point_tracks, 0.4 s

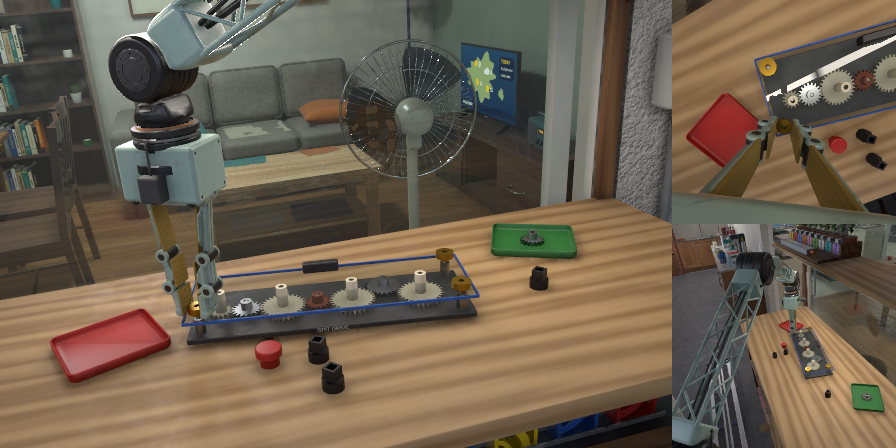R -209 110 929, 7 93 36, 95 5 -32, 27. Base. Camera 495, -7 -93 -36
0: (181.1, 221.9, 0.885)
1: (180.3, 295.8, 0.936)
2: (208.2, 298.6, 0.921)
base: (0.000, 0.000, 0.000)

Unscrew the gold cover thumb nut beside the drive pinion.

0: (180.8, 221.7, 0.886)
1: (187.1, 298.4, 0.927)
2: (200.7, 295.4, 0.932)
